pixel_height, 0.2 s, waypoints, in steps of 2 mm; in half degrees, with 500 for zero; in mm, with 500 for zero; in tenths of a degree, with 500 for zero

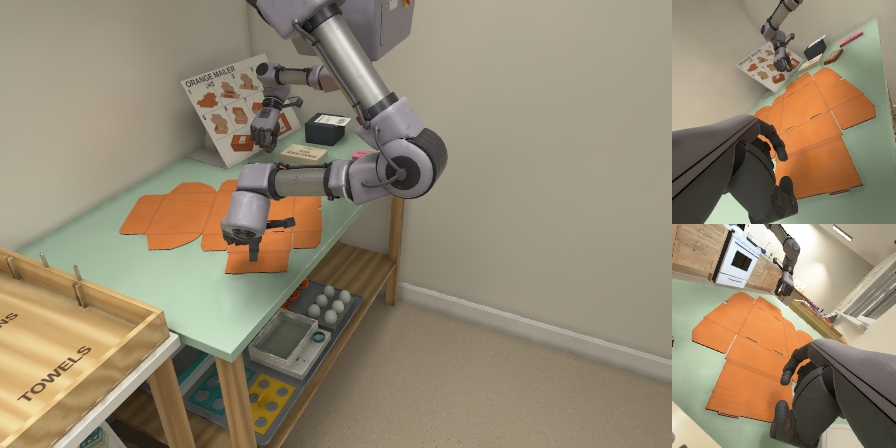R -218 634 1433, -5 98 -17, -27 -18 -95, 10, tips 16 29 108, 22 63 109, 5 44 74, -11 40 66, -27 37 60. L -197 634 891, -5 99 16, 34 17 -93, 10, tips 16 -29 109, 22 -64 109, 5 -44 75, -11 -40 66, -27 -38 59. Base. Camera 1430, 0 53 84, 100 1 0

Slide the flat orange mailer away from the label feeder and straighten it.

R270162377501500500500t500500500i500500500m500500501r500500500l500500501 L252266377501500501501t500499500i500500500m500500500r500500500l500500501 B500500500
